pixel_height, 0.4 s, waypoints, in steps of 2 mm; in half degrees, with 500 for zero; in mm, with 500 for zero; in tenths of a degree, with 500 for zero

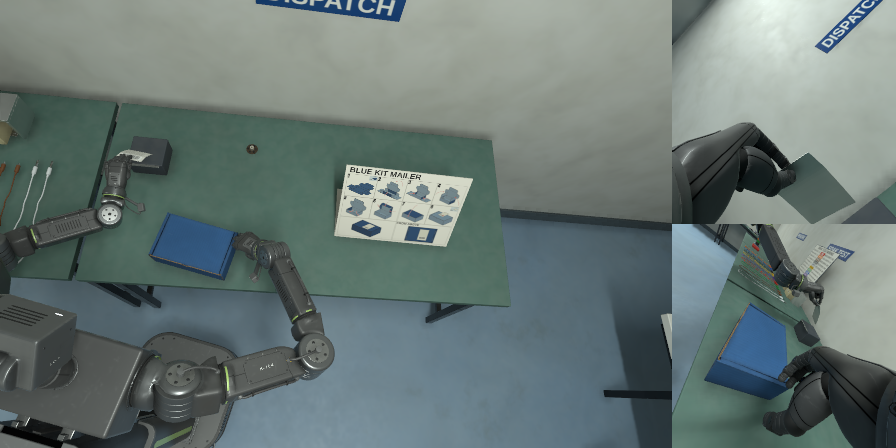R -133 1282 390, -7 100 5, -80 -9 59, 40, tips 13 13 105, 18 66 106, 3 66 105, -11 66 102, -23 68 92. L -508 1226 668, 4 50 87, -3 87 -50, 0, tips 13 -35 103, 14 -44 105, 5 -38 54, -8 -35 48, -18 -35 44. Base. Camera 2227, 11 93 36, 99 -12 0

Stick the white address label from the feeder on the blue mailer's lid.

R233236470495476491499t500500500i500499500m500500500r500500500 L155195502511512498500t501496499i501506498m500500500r500500500l500500500 B500500500
